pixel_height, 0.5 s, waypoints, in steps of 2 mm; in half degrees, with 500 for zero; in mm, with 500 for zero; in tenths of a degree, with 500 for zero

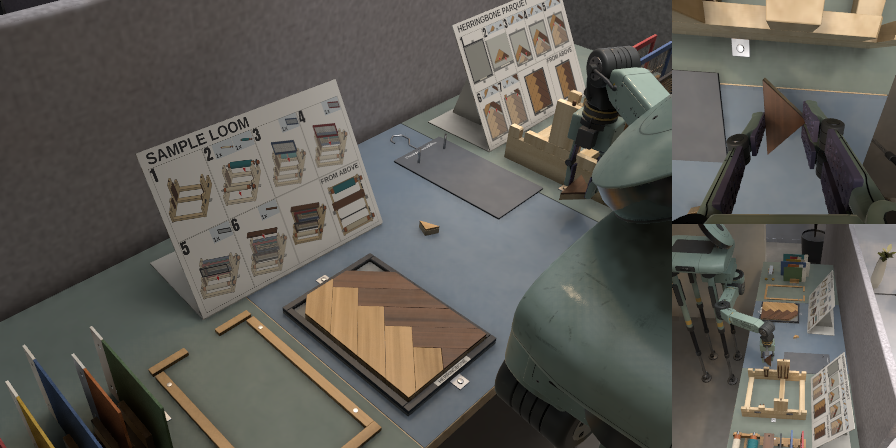R 491 771 1127, 0 100 0, 73 0 -69, 38. Base. Camera 1677, 0 62 79, 100 0 0

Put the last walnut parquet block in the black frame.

R535186460496439501490
